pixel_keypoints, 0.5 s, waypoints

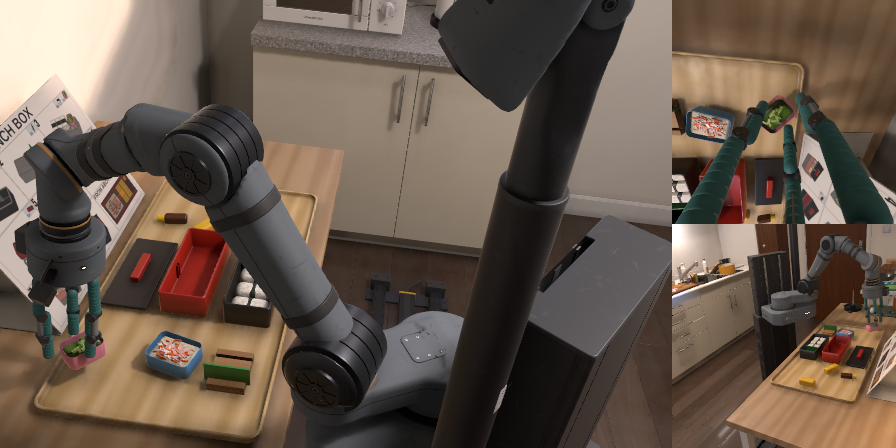R -393 173 1008, -17 83 52, -74 24 -63, 50. Base. Camera 1672, 7 -80 -59

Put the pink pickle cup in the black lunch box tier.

R334483587350567580310571602 B500500500
